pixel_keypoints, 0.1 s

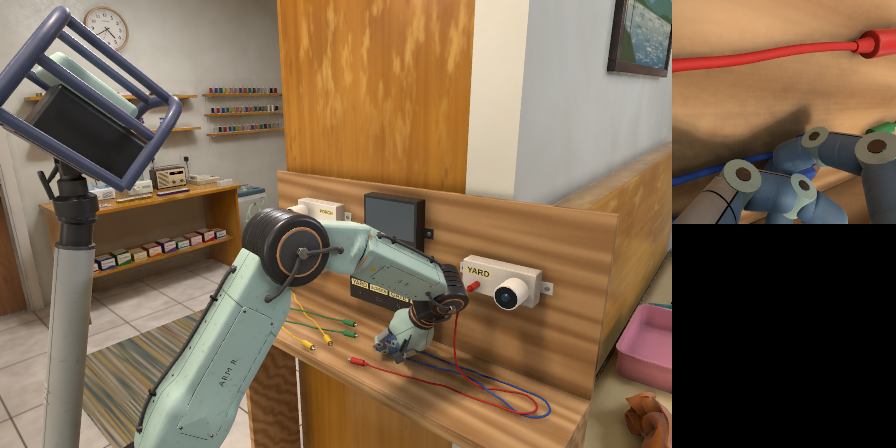R 128 289 991, -30 66 68, -48 -73 49, 11, tips 0 28 102, 6 -2 128, -6 -1 129. Base. Camera 1393, -3 -96 -27

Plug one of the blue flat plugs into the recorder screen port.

R577645498558693500552679497t500500499i489499492m511499492 B500500500
